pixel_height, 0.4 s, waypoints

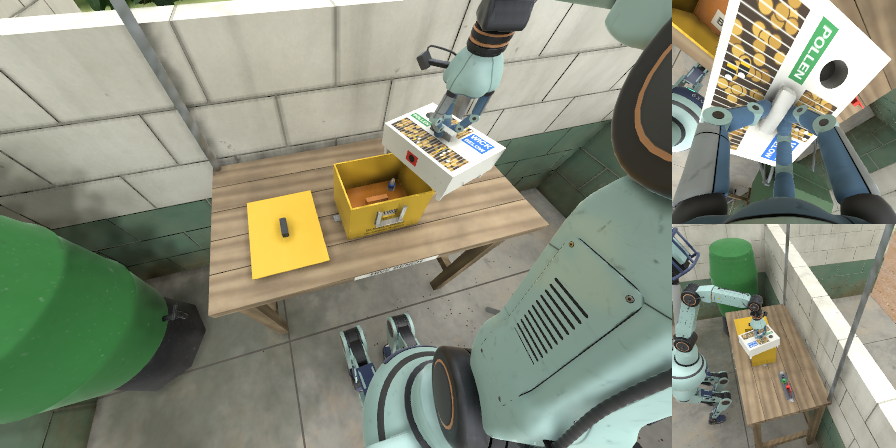R 247 302 445, 4 100 6, 85 -6 52, 7, tips 0 -24 145, 4 3 146, -5 3 146. Base. Camera 602, 0 84 54, 100 0 0

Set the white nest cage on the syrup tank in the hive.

R430125304500442499540t500537475i461476450m540476451 B500500500
